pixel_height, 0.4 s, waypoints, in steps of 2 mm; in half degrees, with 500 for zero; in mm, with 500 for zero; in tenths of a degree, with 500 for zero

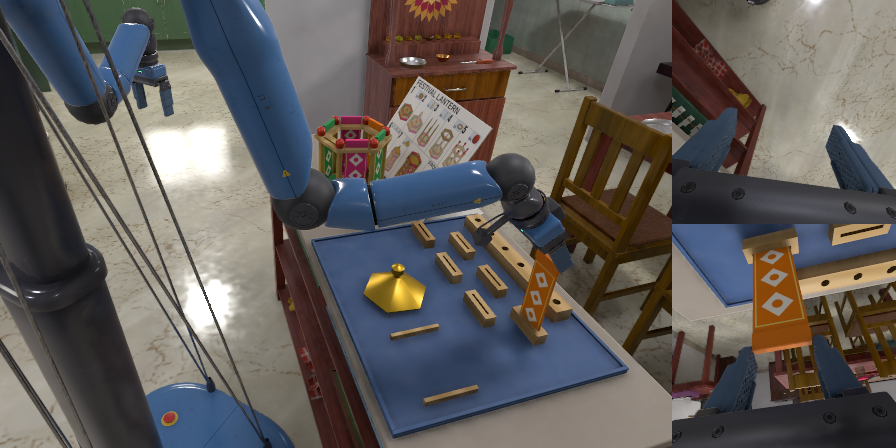R 412 517 662, 60 78 17, -28 0 96, 59. L -501 494 1259, 0 100 0, -87 0 49, 94. Base. Camera 1535, 2 57 82, 100 -3 0

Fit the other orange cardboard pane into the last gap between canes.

R549219539500499500495 L154106520 B500500500
